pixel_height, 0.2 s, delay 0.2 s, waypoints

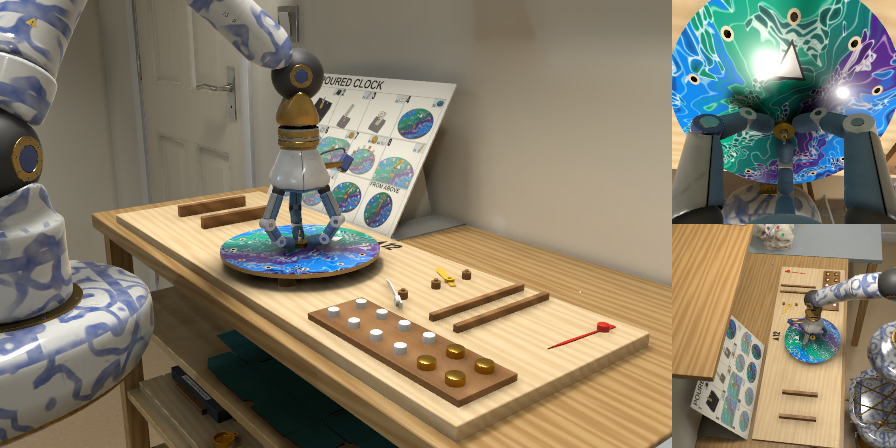R -55 310 960, 0 100 -1, 18 -1 -98, 25, tips 0 -20 132, 17 9 132, -17 13 132. Base. Camera 355, 0 28 96, 100 1 0

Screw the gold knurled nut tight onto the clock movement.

R300244046500452501505t500498500i503502500m498500500 B500500500
